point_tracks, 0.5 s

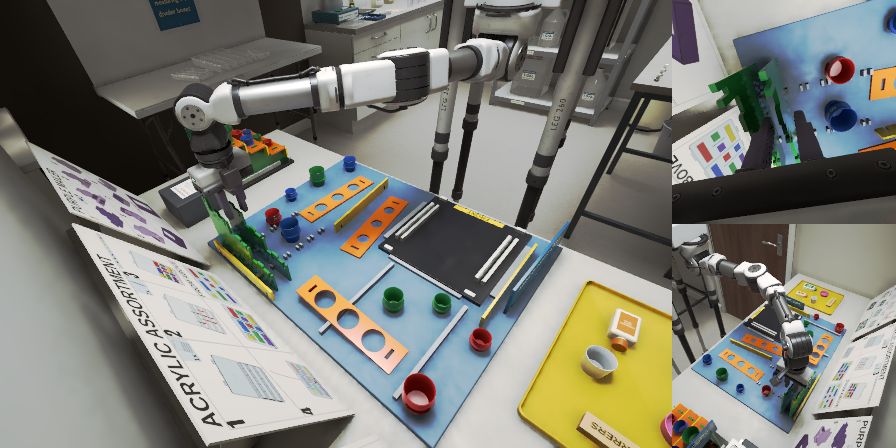R -215 -31 711, 9 75 65, 70 -51 49, 24. Base. Camera 554, -9 -75 -66
0: (216.7, 159.5, 0.633)
1: (226.0, 213.5, 0.701)
2: (243.6, 203.4, 0.722)
base: (0.000, 0.000, 0.000)

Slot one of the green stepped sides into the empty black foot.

0: (218.9, 165.4, 0.641)
1: (232.7, 215.4, 0.715)
2: (240.6, 210.7, 0.725)
